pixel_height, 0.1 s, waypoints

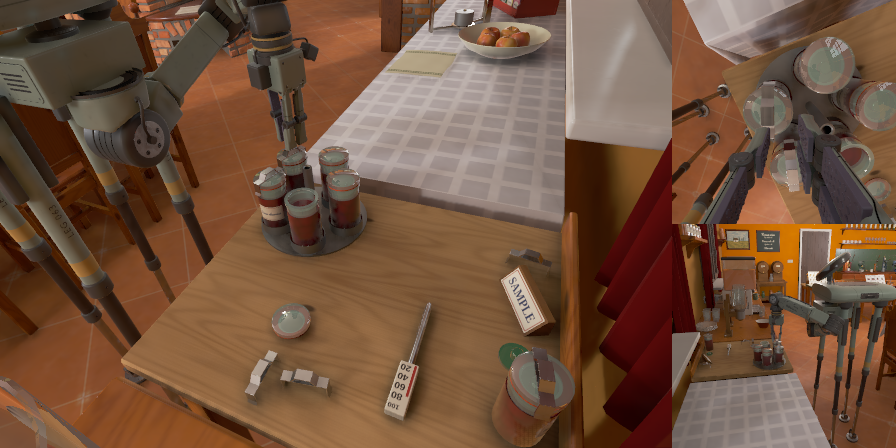R -111 330 638, 0 100 0, 71 0 -71, 26. Base. Camera 504, -5 66 75, 100 7 0

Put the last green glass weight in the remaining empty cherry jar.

R288133173500499500500 B519471500
